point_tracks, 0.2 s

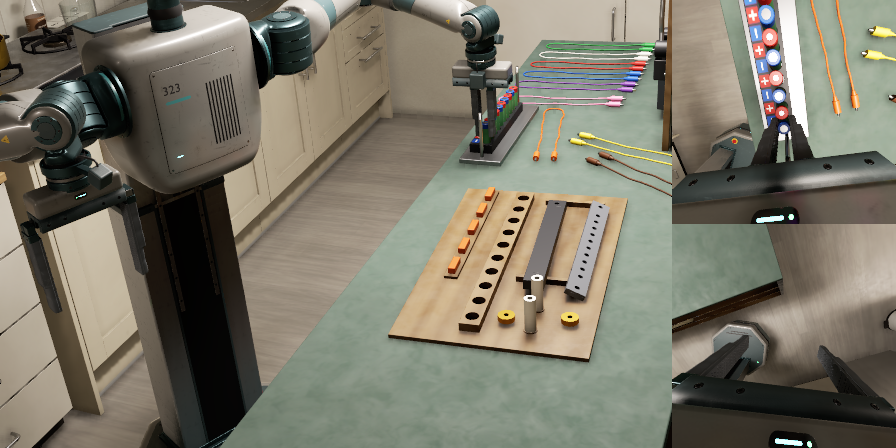R -348 87 1408, 11 88 47, -78 37 -50, 128. L 350 -219 2251, 13 86 50, 90 10 -42, 20. Base. Camera 960, -11 -88 -47
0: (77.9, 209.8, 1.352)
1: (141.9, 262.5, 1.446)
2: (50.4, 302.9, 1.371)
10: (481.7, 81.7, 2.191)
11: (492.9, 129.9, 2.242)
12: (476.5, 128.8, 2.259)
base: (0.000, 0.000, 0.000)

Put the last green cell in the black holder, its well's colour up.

0: (77.9, 209.9, 1.352)
1: (141.9, 262.5, 1.446)
2: (50.3, 303.0, 1.371)
10: (481.9, 81.9, 2.191)
11: (497.2, 130.4, 2.239)
12: (472.5, 128.8, 2.264)
